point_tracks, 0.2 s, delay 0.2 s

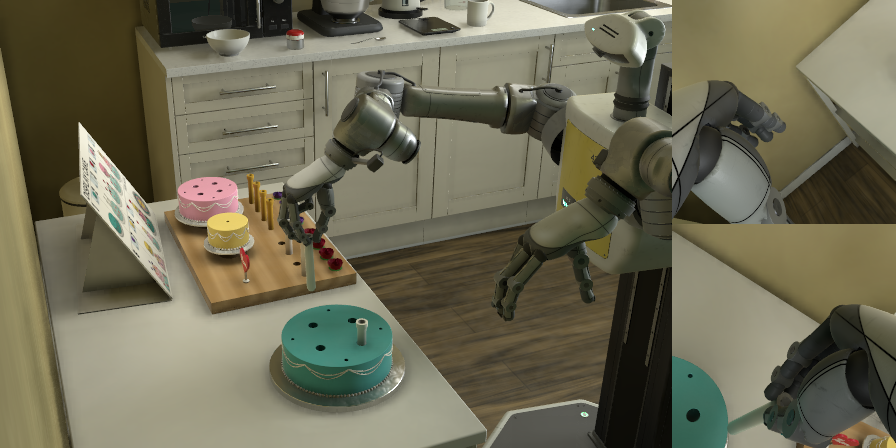R -49 22 1539, 0 89 45, -98 10 -19, 8, tips 16 37 134, 25 56 134, 7 66 135, -11 46 60. L 279 98 1145, 0 89 45, 97 -10 21, 104, tips 9 10 133, 25 -112 135, 6 -113 135, -11 -113 131. Base. Camera 947, -1 -89 -45
0: (306.5, 174.0, 1.485)
1: (315.2, 234.3, 1.542)
2: (300.2, 235.9, 1.537)
3: (0.016, 0.037, 0.134)
4: (0.025, 0.056, 0.134)
5: (0.007, 0.066, 0.135)
6: (-0.011, 0.046, 0.060)
10: (553.2, 215.5, 1.091)
11: (585.2, 290.4, 1.158)
12: (499.9, 301.6, 1.132)
13: (0.009, 0.010, 0.133)
14: (0.025, -0.112, 0.135)
15: (0.006, -0.113, 0.135)
16: (-0.011, -0.113, 0.131)
base: (0.000, 0.000, 0.000)

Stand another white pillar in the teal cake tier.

0: (311.7, 194.4, 1.451)
1: (318.0, 255.8, 1.507)
2: (306.9, 257.0, 1.503)
3: (0.016, 0.048, 0.130)
4: (0.024, 0.054, 0.133)
5: (0.007, 0.056, 0.131)
6: (-0.011, 0.045, 0.061)
10: (553.1, 215.6, 1.091)
11: (585.0, 290.4, 1.158)
12: (499.7, 301.6, 1.132)
